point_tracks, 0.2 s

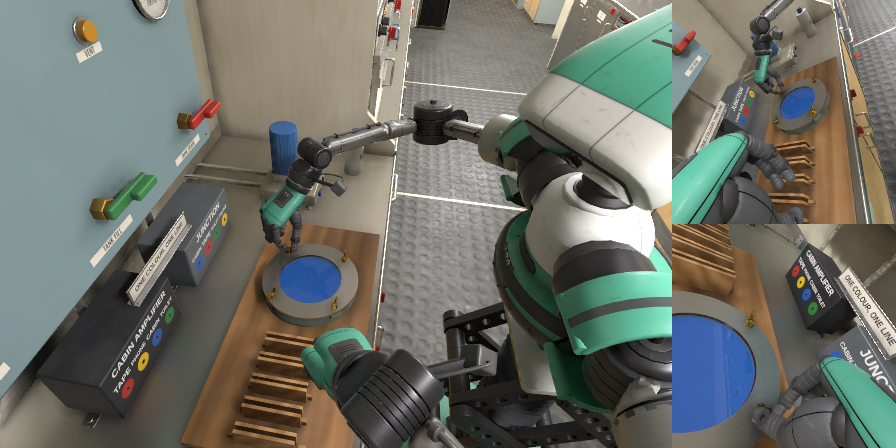R -119 45 925, -3 74 68, -74 44 -51, 0, tips 39 40 122, 19 54 125, 6 43 74, -10 40 66, -21 39 59. L 16 211 514, -3 74 67, 34 64 -69, 25, tips 15 -27 124, 23 -67 126, 6 -68 125, -10 -40 66, -22 -39 59. Base. Camera 722, 4 -74 -68
0: (280.4, 202.4, 0.844)
1: (287.2, 240.2, 0.930)
2: (280.2, 244.2, 0.920)
3: (0.039, 0.040, 0.122)
4: (0.019, 0.054, 0.125)
5: (0.006, 0.043, 0.074)
6: (-0.010, 0.040, 0.066)
7: (-0.021, 0.039, 0.059)
10: (353.5, 335.5, 0.433)
11: (353.8, 403.0, 0.499)
12: (341.3, 370.5, 0.530)
13: (0.015, -0.027, 0.124)
14: (0.023, -0.067, 0.126)
15: (0.006, -0.068, 0.125)
16: (-0.010, -0.040, 0.066)
17: (-0.022, -0.039, 0.059)
base: (0.000, 0.000, 0.000)

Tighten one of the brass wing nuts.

0: (281.3, 201.8, 0.845)
1: (288.2, 240.0, 0.930)
2: (280.8, 243.4, 0.921)
3: (0.040, 0.043, 0.121)
4: (0.020, 0.052, 0.125)
5: (0.006, 0.044, 0.074)
10: (353.8, 335.6, 0.433)
11: (354.0, 403.1, 0.499)
12: (341.5, 370.6, 0.530)
14: (0.024, -0.067, 0.125)
16: (-0.010, -0.041, 0.065)
17: (-0.021, -0.039, 0.059)
